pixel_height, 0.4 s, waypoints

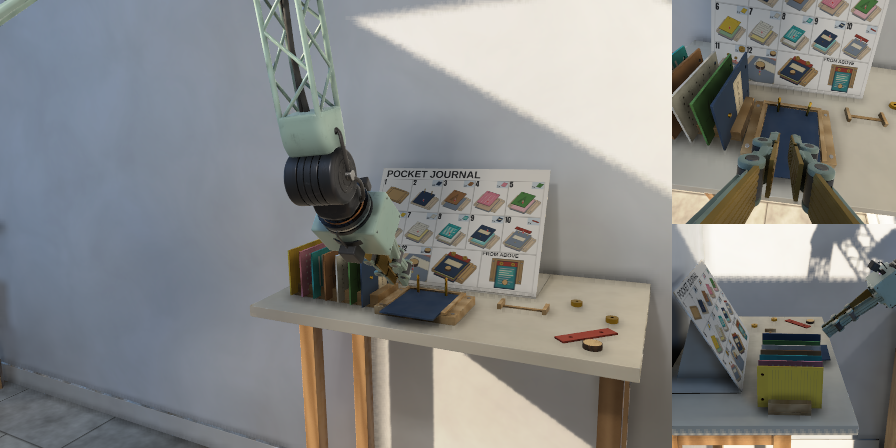R 105 316 1086, 39 65 66, 86 -1 -50, 14. Base. Camera 423, -1 19 98, 100 4 0

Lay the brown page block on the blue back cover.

R352277094520502489500 B500500500
